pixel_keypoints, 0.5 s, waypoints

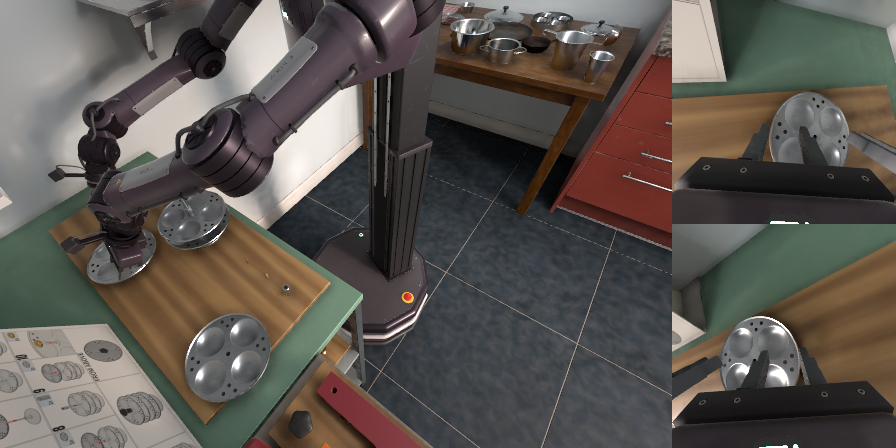R -604 14 835, -16 93 34, -54 -37 76, 42. L -517 102 755, -47 61 64, -59 -76 29, 42. Base. Camera 1460, -9 -63 -77

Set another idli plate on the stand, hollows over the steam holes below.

R274452518278523518277509517 L291525529284551526293582526 B500500500
